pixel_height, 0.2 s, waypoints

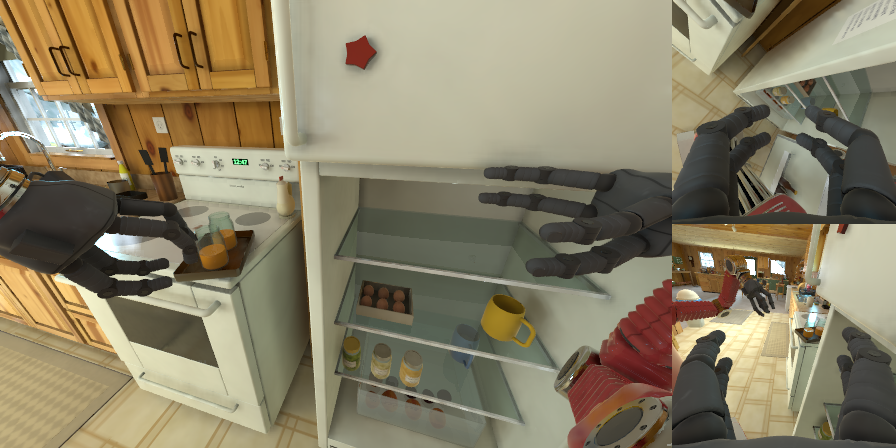R 200 91 233, -96 9 25, 23 -12 97, 126, tips 18 -74 147, 18 74 147, -18 74 147, -18 -74 147. L -227 177 263, 40 74 54, 73 -61 30, 38, tips 18 31 146, 18 -23 145, -18 -23 145, -18 23 145. Camera 422, 0 42 91, 100 0 0

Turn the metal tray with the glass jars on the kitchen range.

R514209330500500500500 L184256230487475497507t500501500i500492502m500492502r500508502
